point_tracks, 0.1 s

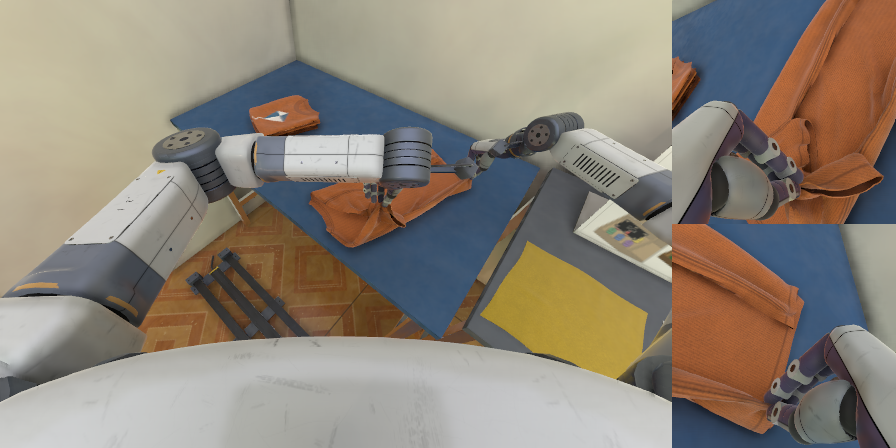R 401 -148 695, 2 59 80, -32 -76 57, 0, tips 15 42 125, 22 51 126, 6 51 126, -13 47 122, -27 49 109. L 117 -56 548, 0 60 80, -5 80 -60, 0, tips 14 -42 125, 21 -49 125, 4 -52 125, -12 -47 122, -28 -48 110. Base. Head 0 57. Camera 564, 0 -54 -84
0: (491.1, 137.2, 0.598)
1: (472.4, 175.3, 0.689)
2: (468.1, 171.0, 0.700)
3: (0.015, 0.042, 0.125)
4: (0.022, 0.051, 0.126)
5: (0.006, 0.051, 0.126)
6: (-0.013, 0.047, 0.122)
7: (-0.027, 0.049, 0.109)
10: (395.8, 156.7, 0.452)
11: (385.4, 202.3, 0.542)
12: (384.7, 195.9, 0.554)
13: (0.014, -0.042, 0.125)
14: (0.021, -0.049, 0.125)
15: (0.004, -0.052, 0.125)
16: (-0.012, -0.047, 0.122)
17: (-0.028, -0.048, 0.110)
base: (0.000, 0.000, 0.000)
head: (0.001, 0.998)

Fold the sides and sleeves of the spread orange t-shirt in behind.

0: (487.1, 134.3, 0.605)
1: (469.8, 172.9, 0.694)
2: (465.4, 168.8, 0.706)
3: (0.019, 0.075, 0.107)
4: (0.019, 0.032, 0.117)
5: (0.005, 0.042, 0.121)
7: (-0.028, 0.049, 0.110)
10: (389.0, 150.3, 0.465)
11: (380.1, 196.5, 0.554)
12: (379.5, 190.5, 0.566)
13: (0.019, -0.075, 0.107)
14: (0.019, -0.031, 0.117)
15: (0.005, -0.042, 0.120)
